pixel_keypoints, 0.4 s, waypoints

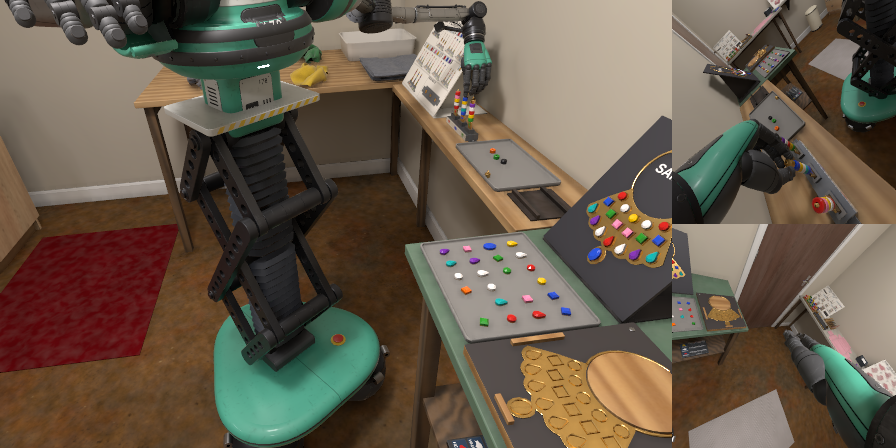R -223 -162 394, 4 83 55, 70 37 -61, 30, tips 55 104 74, 27 143 97, 5 153 102, -18 145 97, -40 123 85. L 396 -400 1324, 4 84 55, 6 -55 83, 5, tips 15 -35 124, 21 -57 126, 4 -52 123, -12 -49 122, -27 -51 109. Base. Camera 1334, -4 -84 -55

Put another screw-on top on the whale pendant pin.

R196078500244226496262234503i500500500m500500499r500500500l500500500 L633239501628299504630304499t500501500i500499500m500499500r500499500l500499500 B500500500
